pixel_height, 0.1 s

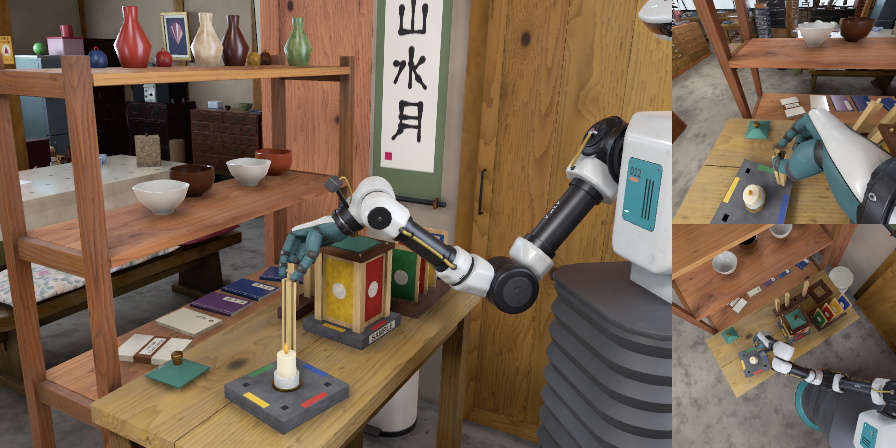R -86 415 1105, -42 80 -43, -71 0 70, 8, tips 15 30 125, 15 64 126, 6 43 74, -10 40 66, -21 39 59. Base. Camera 640, 0 27 96, 100 -1 0

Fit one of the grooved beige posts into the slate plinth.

R289272224500500500493t500505500i501493500m500501500r500500499l500500500 B500500500
